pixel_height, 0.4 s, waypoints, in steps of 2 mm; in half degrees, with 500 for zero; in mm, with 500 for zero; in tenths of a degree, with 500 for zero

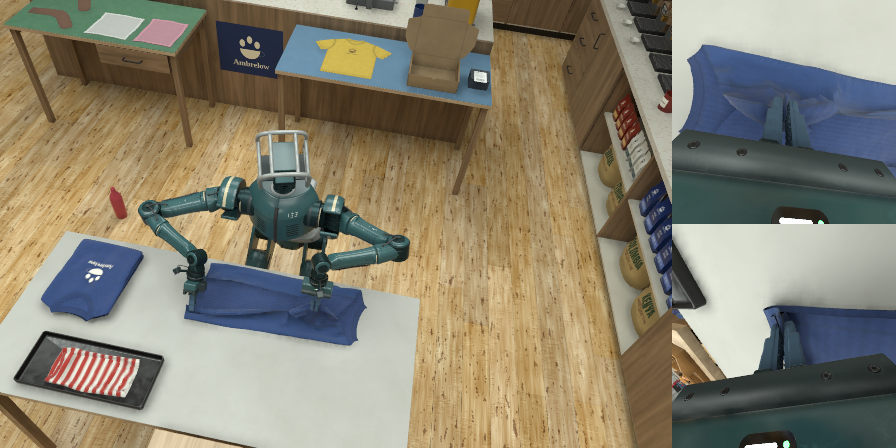R -435 1782 1097, -10 84 -54, 16 55 82, 4. L 41 1681 1054, -6 96 -28, -99 -1 17, 6. Base. Camera 2618, 5 75 66, 100 -7 0

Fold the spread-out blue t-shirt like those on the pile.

R191306418500500500497 L312310484488500502501 B500500500
